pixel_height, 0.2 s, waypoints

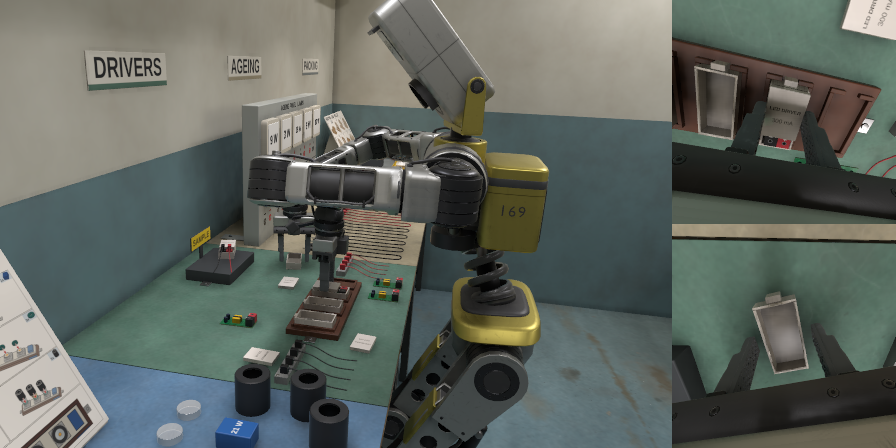R -96 523 1389, 0 100 0, 100 0 3, 58. L -4 496 1159, 0 100 0, 22 0 98, 39. Base. Camera 545, 1 29 96, 100 -4 0

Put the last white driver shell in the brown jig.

R293256023 L326285038500500500490 B500500500
